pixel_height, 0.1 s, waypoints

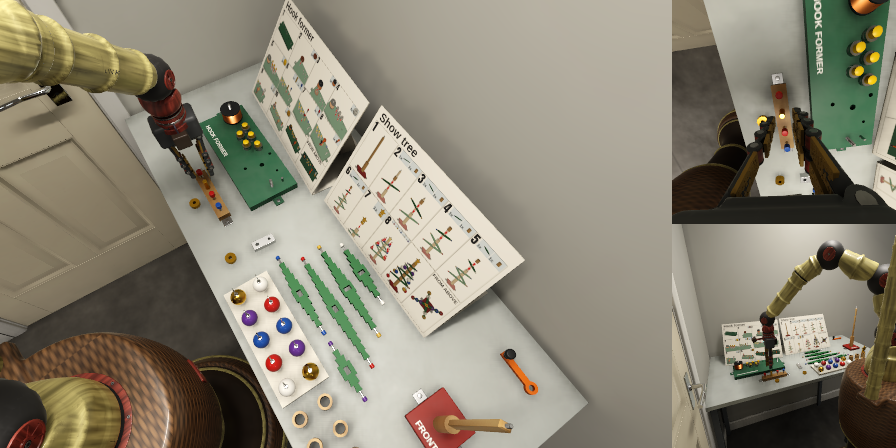R -329 777 553, 1 100 0, 89 -1 46, 28. Base. Camera 877, 1 89 46, 100 -1 0

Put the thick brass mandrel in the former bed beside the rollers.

R196169099500501501500 B500499500
